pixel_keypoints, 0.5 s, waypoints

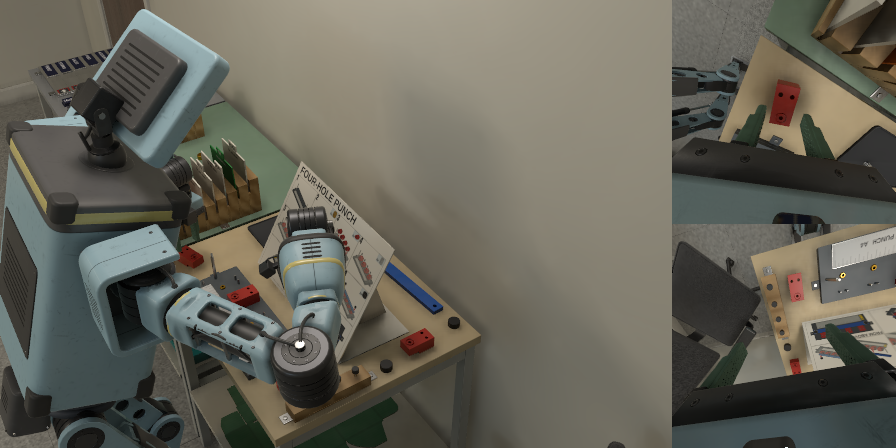R -42 171 1509, 4 80 60, -52 -50 70, 110. L -387 45 1983, 4 80 60, 67 -47 58, 49. Base. Camera 1280, -4 -80 -60

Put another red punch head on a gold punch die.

L346491515 B500500500
